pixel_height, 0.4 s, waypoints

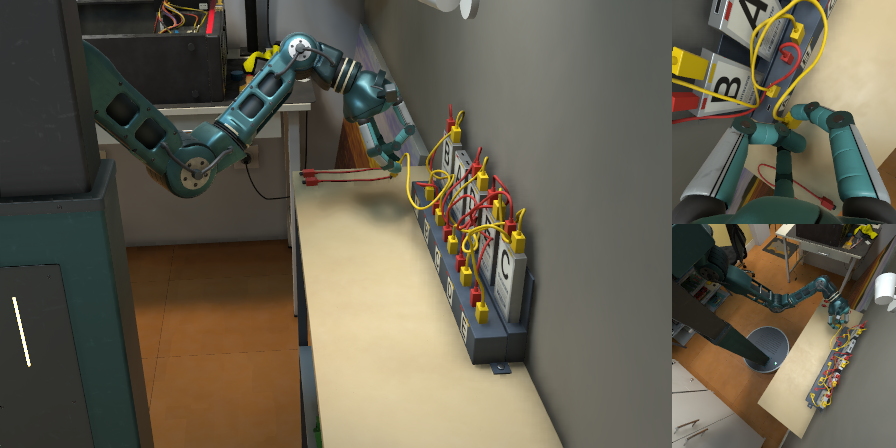R 107 578 1282, 46 87 -20, -88 47 -1, 18, tips 0 16 118, 16 9 152, -14 8 150. Base. Camera 688, 0 48 88, 100 0 0

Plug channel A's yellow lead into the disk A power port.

R437137177511486465485t501500500i478487487m521488486 B500500500
